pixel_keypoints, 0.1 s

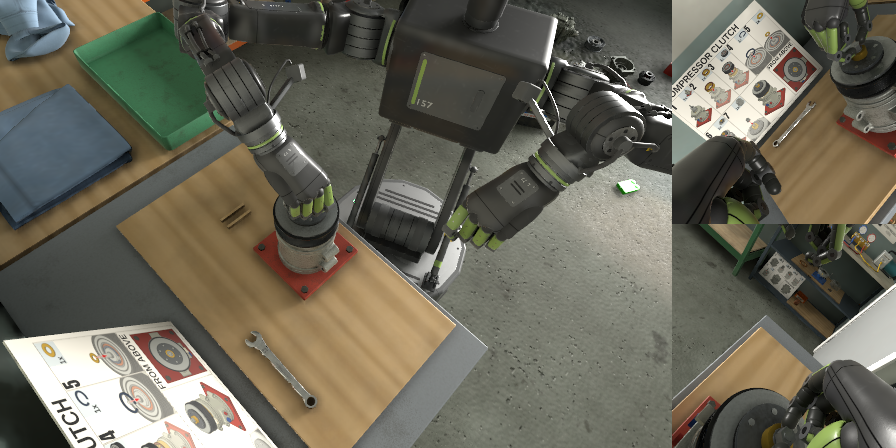R -50 -33 717, -5 50 86, 79 54 -27, 3, tips 18 34 106, 18 60 108, 6 44 74, -10 40 66, -21 39 60. L 204 9 653, -8 50 86, 88 -38 30, 21, tips 16 -22 106, 17 -72 108, 6 -44 74, -10 -40 66, -21 -39 59. Camera 799, 7 -50 -86

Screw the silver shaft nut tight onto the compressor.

R468401501465464500473473502t500499500i500499500m500499500r500500500l500500500 L665440500644499501621516499t500501500i500500500m500500499r500500500l500500499
